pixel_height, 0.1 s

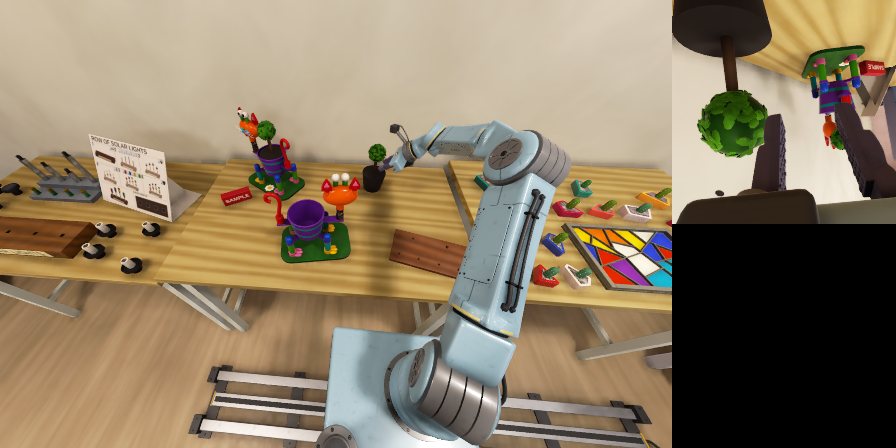R 186 503 705, -65 67 36, -46 3 -89, 36. Base. Camera 695, 0 78 63, 100 0 0

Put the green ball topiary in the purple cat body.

R388163169508502517500 B500500500
